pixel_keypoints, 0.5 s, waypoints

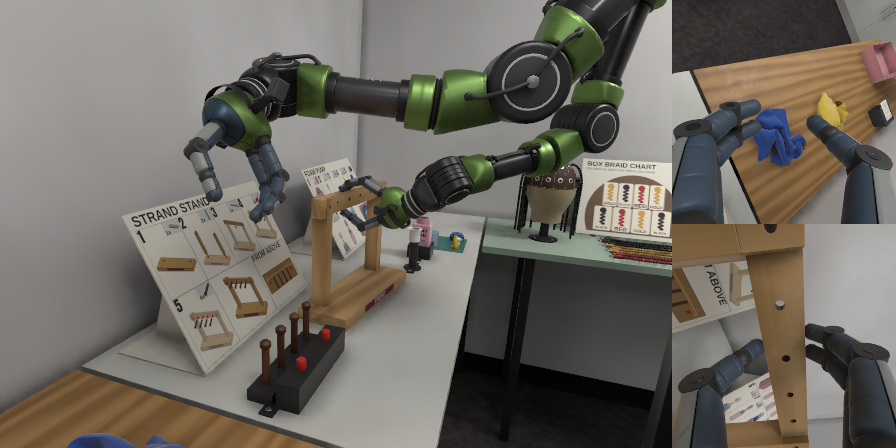R 26 -53 973, -86 -16 48, 4 -97 -26, 38, tips 0 -28 145, 12 27 147, -12 27 147. L -110 -29 490, 12 87 -48, -71 -27 -66, 45, tips 0 32 145, 12 -31 147, -12 -31 147. Base. Camera 442, 3 -97 -25

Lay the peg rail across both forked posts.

R567477492516487494518443490t500494501i500506500m500506500 L436451577417583663455581668t500501500i500499500m500500500 B500500500
